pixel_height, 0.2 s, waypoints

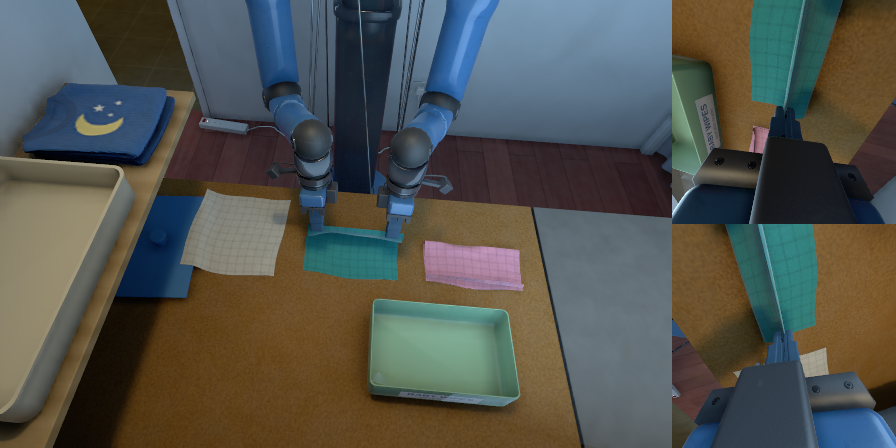R -29 783 522, 3 98 -20, -11 -20 -97, 3. L 139 785 506, -5 98 -20, 11 20 97, 3. Base. Camera 862, 1 83 56, 100 -2 0

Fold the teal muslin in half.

R314243053500500501498 L390250053500499499497
